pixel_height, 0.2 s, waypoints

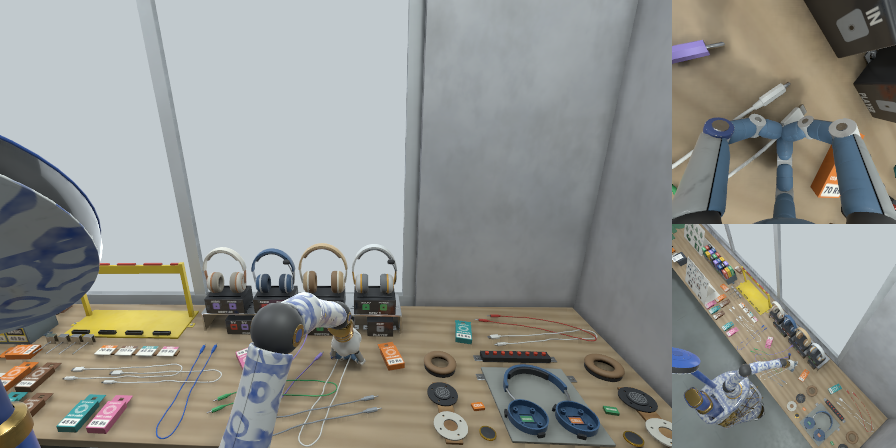R 17 772 921, 15 89 42, 97 -22 14, 1, tips 0 -10 131, 5 3 129, -8 6 131. Base. Camera 784, -1 33 94, 100 4 0

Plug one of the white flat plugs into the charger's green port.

R350352025500500500499t500504497i498499499m504497497 B500500500
